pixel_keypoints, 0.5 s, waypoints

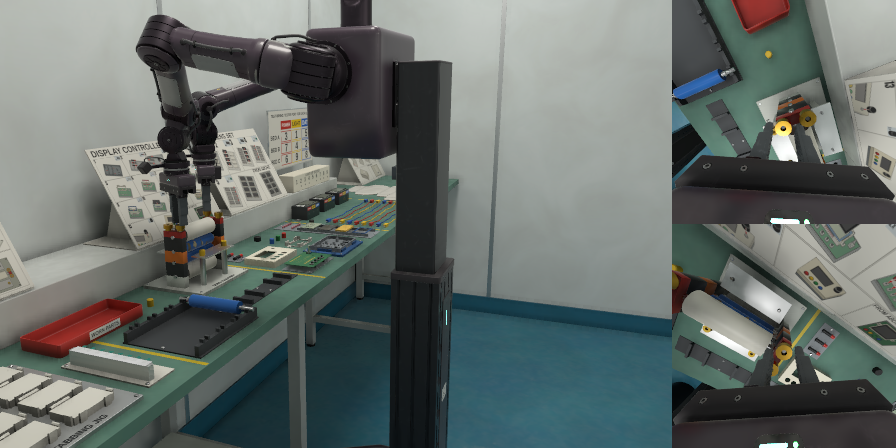R -372 -52 1706, 1 98 22, -28 -21 94, 30. L -404 -11 1533, 1 97 23, -66 -17 74, 30. Base. Camera 525, -1 -97 -22

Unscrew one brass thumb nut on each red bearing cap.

R368409500363474504378470496 L341424500350489502338496497 B500500500
